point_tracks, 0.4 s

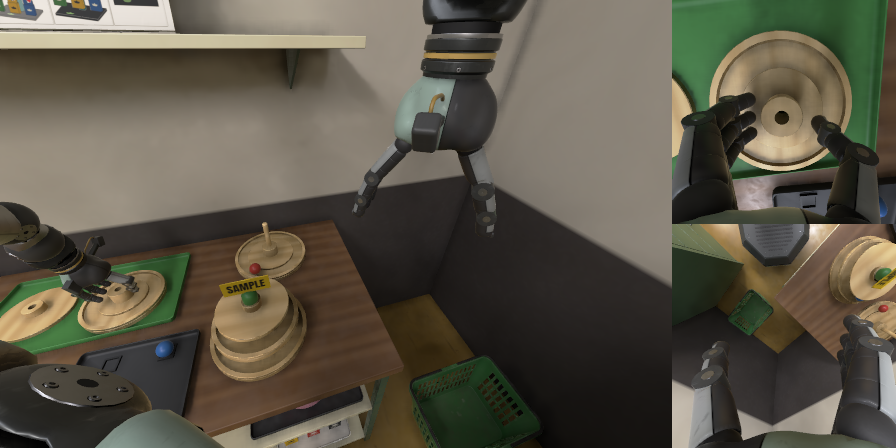R 107 -18 305, 0 80 59, -91 -25 33, 126, tips 0 -75 145, 23 74 147, 0 74 147, -23 74 147. L -607 181 666, -2 61 79, 100 -6 8, 65, tips 0 42 145, 23 -40 147, 0 -41 147, -23 -40 147. Base. Camera 606, 0 -80 -60
0: (444.9, 105.4, 0.234)
1: (483.4, 223.3, 0.281)
2: (364.4, 196.9, 0.329)
3: (0.000, -0.075, 0.145)
4: (0.023, 0.074, 0.147)
5: (0.000, 0.074, 0.147)
6: (-0.023, 0.074, 0.147)
10: (80.8, 268.1, 0.572)
11: (132.1, 287.2, 0.670)
12: (99.4, 289.6, 0.663)
13: (0.000, 0.042, 0.145)
14: (0.023, -0.040, 0.147)
15: (0.000, -0.041, 0.147)
16: (-0.023, -0.040, 0.147)
base: (0.000, 0.000, 0.000)

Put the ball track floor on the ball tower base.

0: (445.8, 105.4, 0.233)
1: (484.2, 223.5, 0.280)
2: (364.8, 197.0, 0.329)
10: (84.3, 270.7, 0.580)
11: (134.2, 289.1, 0.678)
12: (102.3, 291.4, 0.672)
14: (0.023, -0.039, 0.147)
15: (0.000, -0.040, 0.147)
16: (-0.023, -0.039, 0.147)
